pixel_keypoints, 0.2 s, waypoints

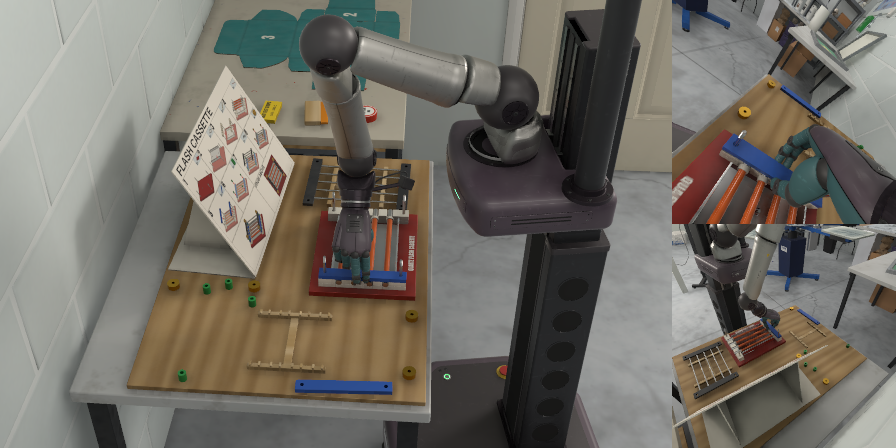R 53 100 1910, 4 77 63, -10 63 -77, 18, tips 15 28 125, 23 61 125, 7 61 124, -10 43 56, -22 41 51. Base. Camera 1345, -1 -78 -63

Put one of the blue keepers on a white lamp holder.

R524504500526561501524583499t500498500i500502500m500502500r500499500l501499500 B500500500
